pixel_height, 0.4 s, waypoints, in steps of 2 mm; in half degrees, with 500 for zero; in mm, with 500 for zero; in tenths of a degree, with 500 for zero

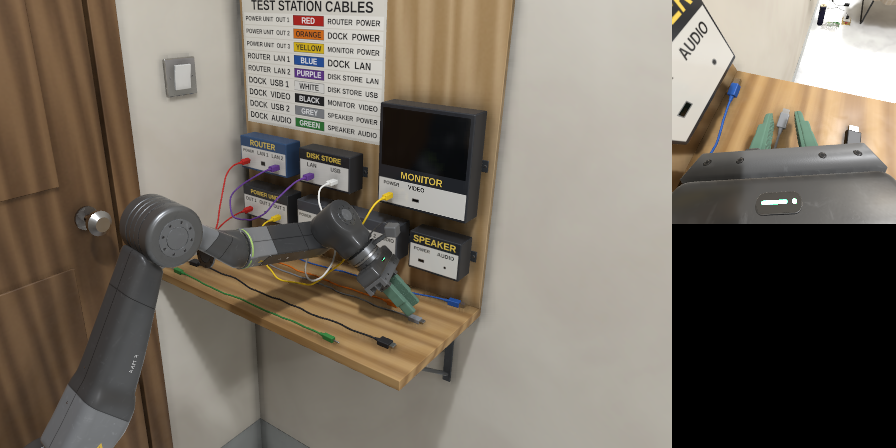R 152 587 1026, 67 71 -21, -31 1 -95, 30. Base. Camera 1426, 0 37 93, 100 0 0

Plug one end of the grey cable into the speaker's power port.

R409306416499500499500 B500500500
